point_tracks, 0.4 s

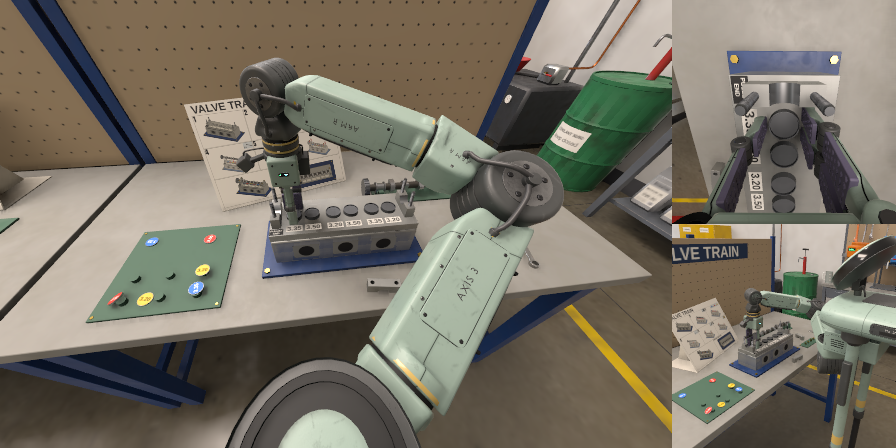R -98 -32 512, 0 71 71, -13 -70 70, 39. Base. Head -7 45. Camera 461, 0 -71 -70
0: (283.8, 161.9, 0.428)
1: (292.0, 218.1, 0.491)
2: (292.2, 201.1, 0.533)
base: (0.000, 0.000, 0.000)
head: (-0.122, 0.781)

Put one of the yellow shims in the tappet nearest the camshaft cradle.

0: (283.1, 158.1, 0.422)
1: (291.5, 216.1, 0.484)
2: (291.7, 197.8, 0.529)
head: (-0.121, 0.781)
